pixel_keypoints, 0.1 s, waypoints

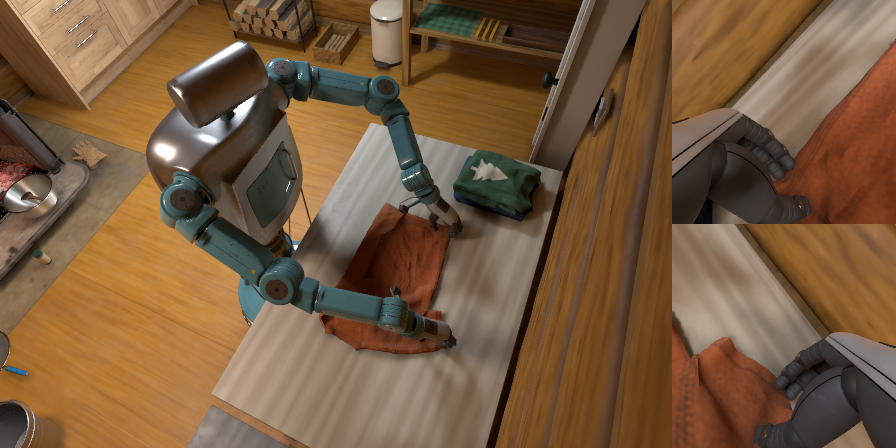R 263 315 1210, 11 54 83, 98 6 -17, 40, tips 15 19 125, 21 74 125, 4 74 125. L 335 21 1393, 11 55 83, -87 -35 35, 30, tips 15 -24 125, 21 -69 125, 4 -69 125. Base. Camera 1223, -11 -55 -83

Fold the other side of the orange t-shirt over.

R598648503585670502604672503t500500500i500500500m501501501 L609477502598505502613514502t500499499i500499500m500499500
